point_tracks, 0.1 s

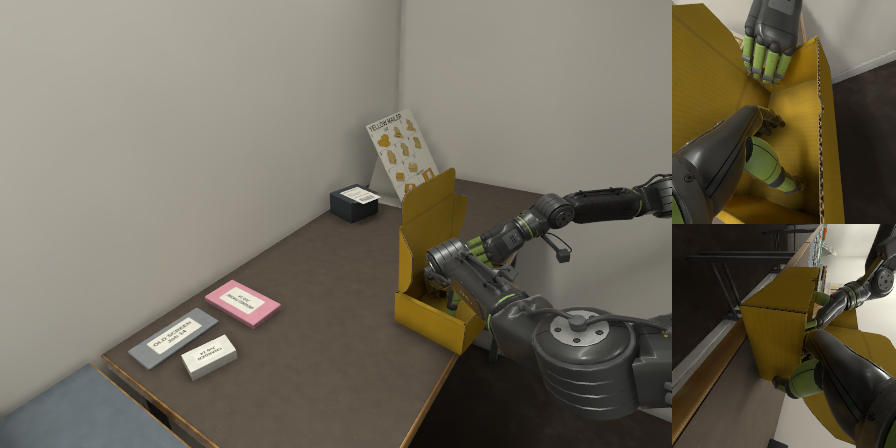R 320 94 974, -61 36 71, -59 38 -71, 15, tips 15 33 125, 21 63 125, 4 62 126, -12 62 122, -28 64 109. L 244 187 873, 4 88 47, -24 47 -85, 91, tips 15 6 123, 21 -95 125, 4 -104 124, -12 -94 121, -27 -94 107. Base. Camera 1396, -4 -88 -46
0: (512.7, 246.0, 0.889)
1: (469.7, 258.6, 0.986)
2: (464.5, 265.1, 0.962)
3: (0.015, 0.033, 0.125)
4: (0.021, 0.063, 0.125)
5: (0.004, 0.062, 0.126)
6: (-0.012, 0.062, 0.122)
7: (-0.028, 0.064, 0.109)
10: (452.7, 263.3, 0.816)
11: (447.3, 326.9, 0.826)
12: (447.4, 293.5, 0.920)
13: (0.015, 0.006, 0.123)
14: (0.021, -0.095, 0.125)
15: (0.004, -0.104, 0.124)
16: (-0.012, -0.094, 0.121)
17: (-0.027, -0.094, 0.107)
base: (0.000, 0.000, 0.000)

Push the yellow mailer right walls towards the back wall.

0: (512.4, 246.1, 0.889)
1: (468.8, 259.6, 0.984)
2: (464.9, 264.4, 0.965)
3: (0.015, 0.037, 0.125)
4: (0.021, 0.058, 0.126)
5: (0.004, 0.061, 0.126)
6: (-0.012, 0.056, 0.122)
7: (-0.028, 0.058, 0.109)
10: (452.4, 268.6, 0.819)
11: (447.5, 329.4, 0.833)
12: (447.5, 301.7, 0.913)
13: (0.015, -0.003, 0.124)
14: (0.021, -0.089, 0.125)
15: (0.004, -0.091, 0.126)
16: (-0.012, -0.090, 0.121)
17: (-0.027, -0.091, 0.108)
